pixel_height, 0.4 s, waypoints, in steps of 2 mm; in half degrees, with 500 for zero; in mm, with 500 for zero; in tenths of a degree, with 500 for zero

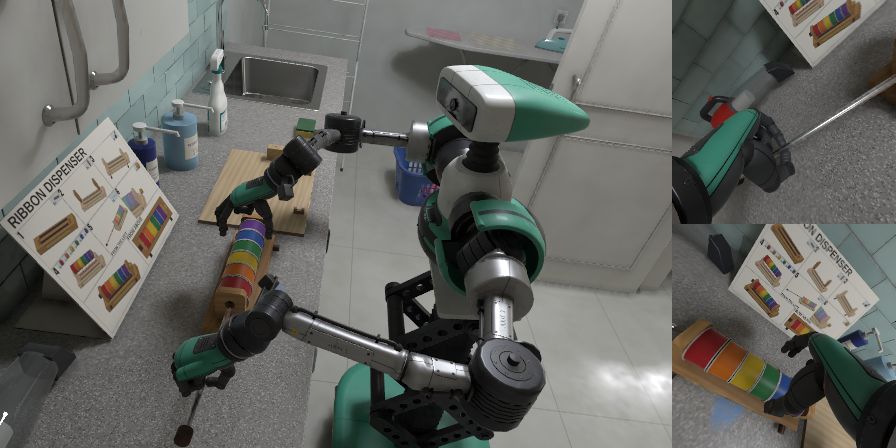R -110 673 857, 0 100 0, -100 0 5, 81, tips 15 -1 124, 24 95 126, 6 95 125, -10 40 66, -21 39 59. L -131 724 498, -1 100 -7, 100 0 -8, 0, tips 18 -34 107, 19 -54 107, 6 -45 63, -10 -43 56, -22 -41 51. Base. Camera 1725, 8 59 80, 99 -13 0

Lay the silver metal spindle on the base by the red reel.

R245230526500500500501t500500500i500500500m500500500r500500500l500500500 L202380500500499500500t500492496i501507496m500500500r500500500l501501501 B500500500
